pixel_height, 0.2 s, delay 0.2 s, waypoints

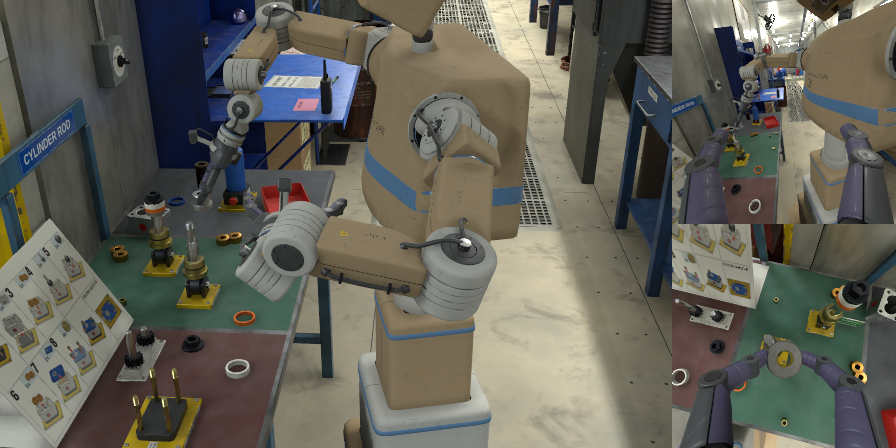R -335 749 1621, -50 86 -5, -9 0 100, 32, tips 0 -24 145, 0 25 146. L -83 528 1105, 9 7 99, 99 6 -9, 126, tips 0 75 146, 0 -74 147. Base. Camera 1013, -1 46 89, 100 3 0

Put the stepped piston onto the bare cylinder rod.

R187206245500500500486t500531485i500455475 L293201484 B500500500
